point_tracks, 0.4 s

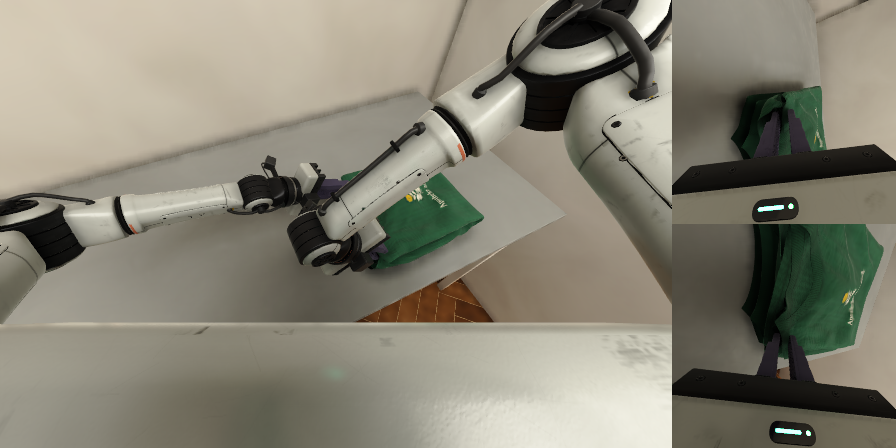R 98 64 528, 50 17 85, 74 -59 -31, 17. L 23 -101 630, 72 -15 67, 45 -63 -63, 16. Base. Head 0 58. Camera 1349, 0 -53 -85
0: (355.4, 246.0, 0.426)
1: (370.6, 254.6, 0.533)
2: (383.1, 246.0, 0.522)
10: (309.0, 189.2, 0.549)
11: (346.4, 182.4, 0.618)
12: (340.3, 191.7, 0.641)
base: (0.000, 0.000, 0.000)
head: (0.000, 1.014)

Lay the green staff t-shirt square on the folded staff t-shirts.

0: (355.3, 246.0, 0.426)
1: (372.0, 253.6, 0.532)
2: (381.4, 247.1, 0.524)
10: (309.1, 189.2, 0.549)
11: (345.4, 184.0, 0.622)
12: (341.3, 190.3, 0.638)
